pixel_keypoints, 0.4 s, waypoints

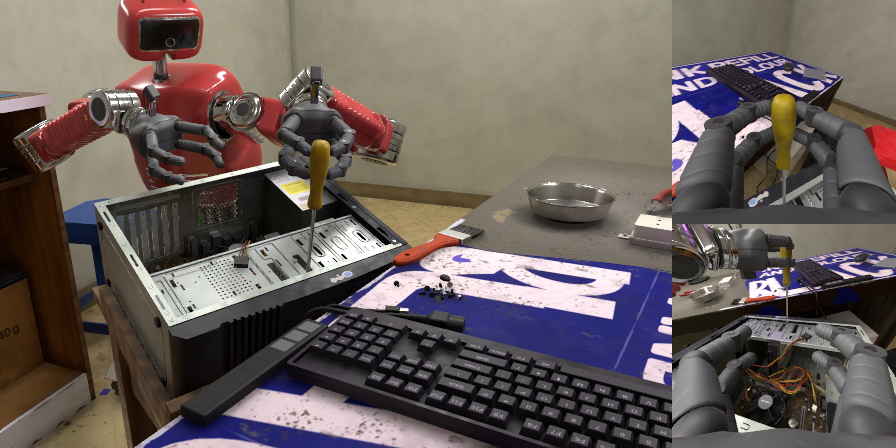R -236 -107 1040, 76 47 -44, -63 38 -68, 70, tips 18 -43 146, 18 43 147, -18 43 147, -18 -43 147. L -24 -88 845, 11 56 -82, -99 0 -14, 20, tips 18 17 145, 18 -18 145, -18 -16 146, -18 17 146. Camera 1104, -2 -94 -33

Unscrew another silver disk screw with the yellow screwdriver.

R319363500383392501341419498t500499501i500500500m500500500r500500500 L451353490472409498488406502t500474487i501537479m501538478r501463479
